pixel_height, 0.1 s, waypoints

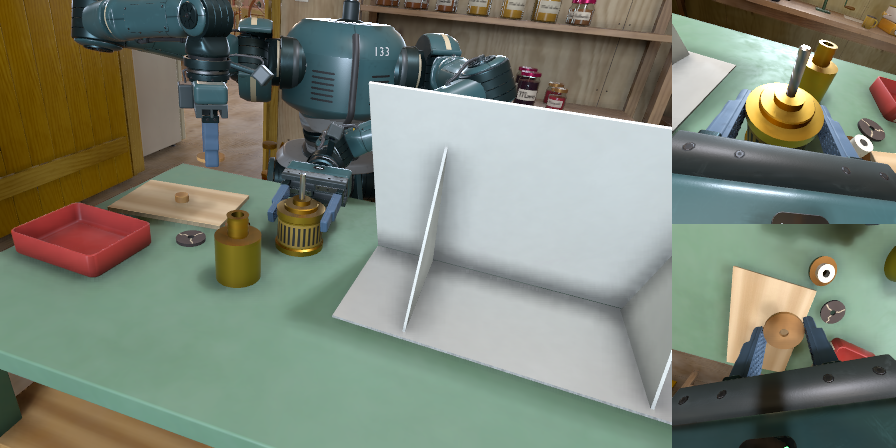R -187 251 722, -1 100 0, 31 0 -95, 45. L -31 312 633, -24 24 -94, -97 0 25, 74. Base. Camera 364, 4 45 89, 100 -9 0

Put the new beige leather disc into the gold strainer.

R235152126500497500498 L299216053501499501489 B499500500
